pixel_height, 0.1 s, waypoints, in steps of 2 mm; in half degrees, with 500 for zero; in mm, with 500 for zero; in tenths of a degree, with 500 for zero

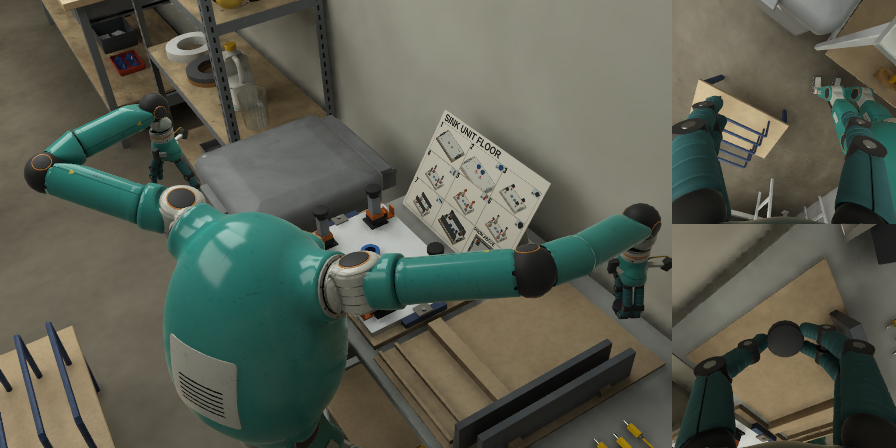R 518 1175 1073, 2 100 0, -2 0 -100, 32, tips 0 -25 145, 12 25 146, -12 25 146. L -526 1082 1515, 0 100 0, 84 0 -54, 126, tips 0 75 145, 12 -74 147, -12 -74 147. Base. Camera 2158, -6 64 77, 100 9 0

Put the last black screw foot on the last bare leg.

R624297502500501500485t500519493i500485496m500483495 L176183538 B500500500
